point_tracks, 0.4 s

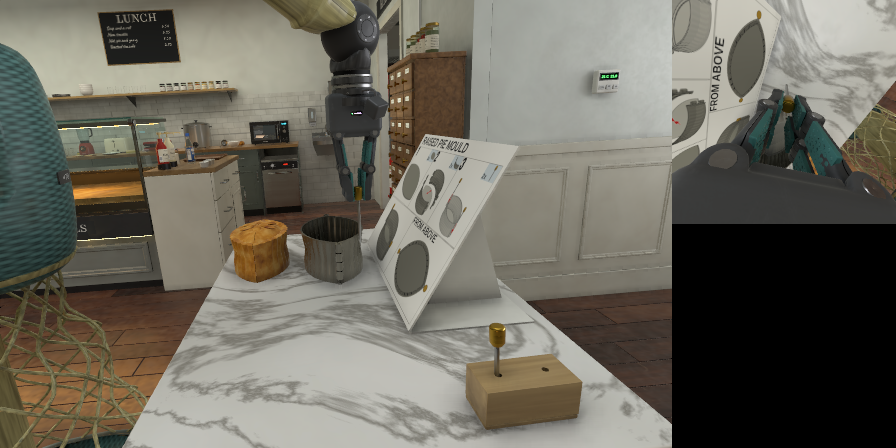R 33 -60 645, 5 96 28, -99 9 -12, 14. Camera 316, -6 -96 -26
0: (352.0, 110.6, 0.611)
1: (365.0, 185.6, 0.647)
2: (344.7, 187.3, 0.642)

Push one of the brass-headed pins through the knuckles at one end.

0: (329.5, 119.3, 0.665)
1: (338.5, 188.3, 0.701)
2: (327.2, 189.2, 0.699)
